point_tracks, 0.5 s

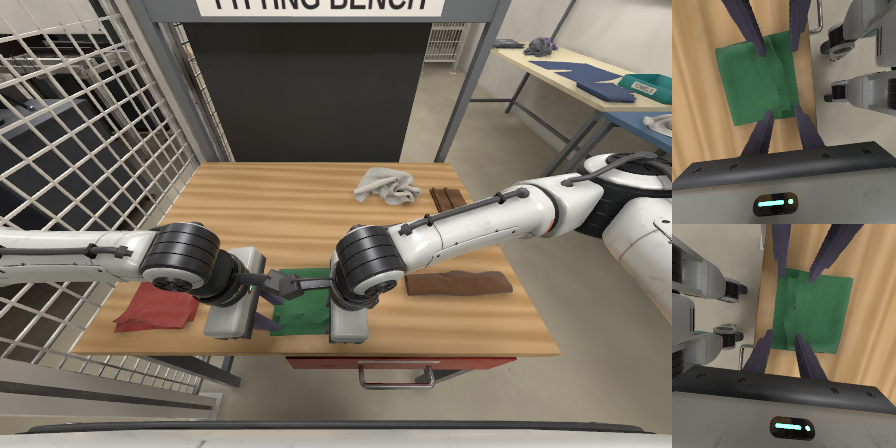R -8 187 453, -17 57 80, -1 -82 58, 40. L -125 183 457, 17 57 80, 0 82 -58, 40. Base. Head 0 49. Camera 1373, 0 -66 -75
0: (342.7, 297.3, 0.357)
1: (330.8, 331.8, 0.435)
2: (330.9, 300.3, 0.470)
10: (244.9, 294.2, 0.361)
11: (271.7, 328.6, 0.440)
12: (276.2, 297.9, 0.475)
base: (0.000, 0.000, 0.000)
head: (-0.001, 0.850)

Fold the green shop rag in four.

0: (342.4, 293.0, 0.355)
1: (330.5, 326.6, 0.435)
2: (330.6, 301.4, 0.464)
10: (244.5, 290.5, 0.360)
11: (271.6, 323.9, 0.440)
12: (275.4, 299.5, 0.469)
